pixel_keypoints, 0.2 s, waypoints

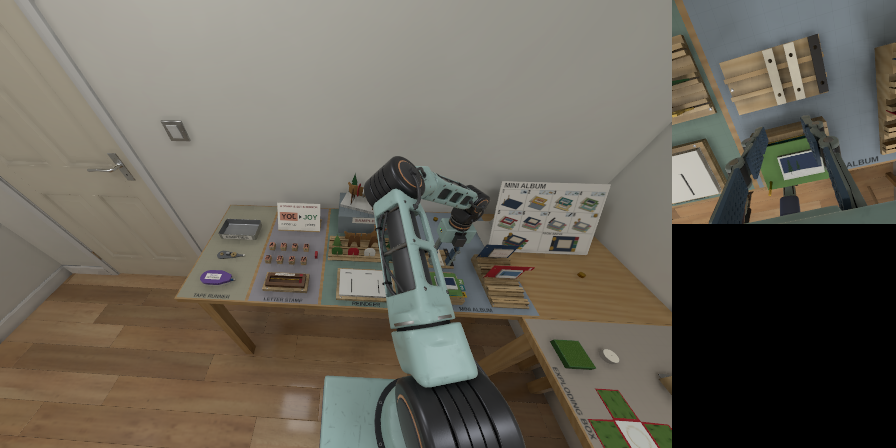R 395 134 846, -1 73 68, 100 4 -3, 52. Base. Camera 781, 0 -71 -71

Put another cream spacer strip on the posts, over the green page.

R615524494594549510609550510 B500500500
